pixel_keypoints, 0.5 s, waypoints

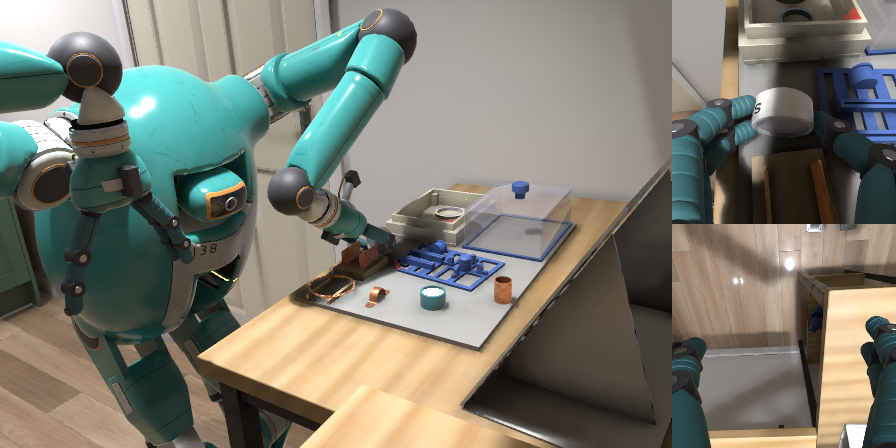R -239 58 681, 8 93 35, 57 -33 75, 126, tips 0 -75 146, 12 74 147, -12 74 147. L 73 30 1037, 59 33 73, 72 19 -67, 43, tips 0 30 145, 12 -30 146, -12 -30 146. Base. Camera 437, -8 -93 -35

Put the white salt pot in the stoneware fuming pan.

L505465500551519502530511493t500484496i500512497m500513497
